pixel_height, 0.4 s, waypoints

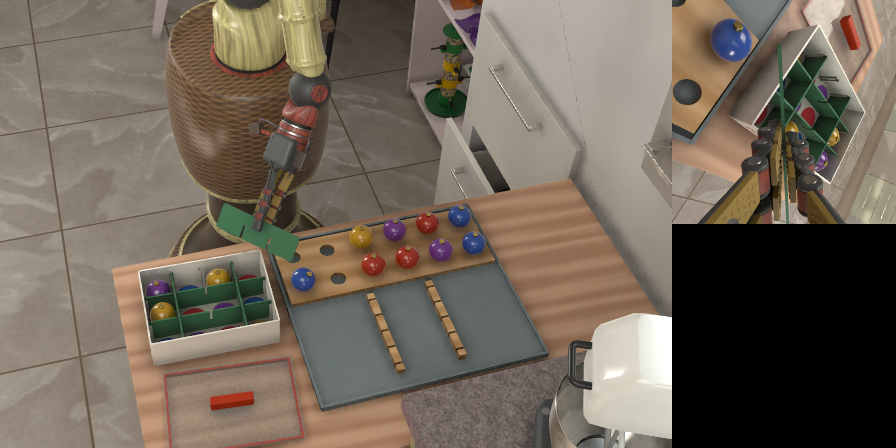R -109 1416 1329, -34 76 -55, -38 -65 -66, 2. Base. Camera 1557, 2 73 68, 100 -3 0

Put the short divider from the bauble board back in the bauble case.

R258220148530501484498 B500500500
